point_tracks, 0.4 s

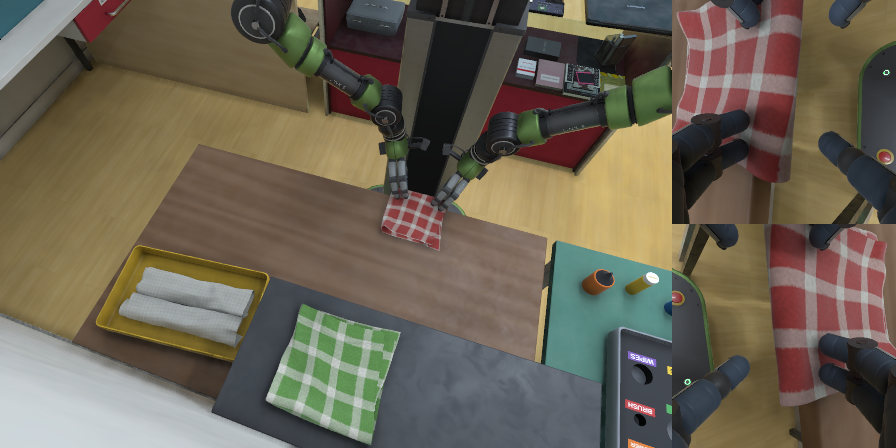R 179 -92 1076, 18 94 30, -28 34 -90, 49, tips 0 -33 146, 12 33 147, -12 32 146. L 274 -64 1057, -54 72 44, 27 -35 90, 49, tips 0 33 146, 12 -32 147, -12 -32 146. Base. Camera 902, -2 -48 -88
0: (395.7, 144.2, 1.040)
1: (403.2, 185.4, 1.107)
2: (399.9, 192.3, 1.045)
3: (0.000, -0.033, 0.146)
4: (0.012, 0.033, 0.147)
5: (-0.012, 0.032, 0.146)
10: (470.5, 162.9, 1.004)
11: (439.6, 194.9, 1.088)
12: (438.5, 202.5, 1.026)
13: (0.000, 0.033, 0.146)
14: (0.012, -0.032, 0.147)
15: (-0.012, -0.032, 0.146)
base: (0.000, 0.000, 0.000)

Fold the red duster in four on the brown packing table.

0: (395.2, 143.9, 1.034)
1: (401.9, 185.2, 1.104)
2: (398.4, 192.6, 1.039)
3: (0.000, -0.036, 0.146)
4: (0.012, 0.036, 0.147)
5: (-0.012, 0.032, 0.145)
10: (471.3, 163.1, 0.998)
11: (440.5, 195.0, 1.084)
12: (439.2, 203.2, 1.019)
13: (0.000, 0.036, 0.146)
14: (0.012, -0.035, 0.147)
15: (-0.012, -0.031, 0.146)
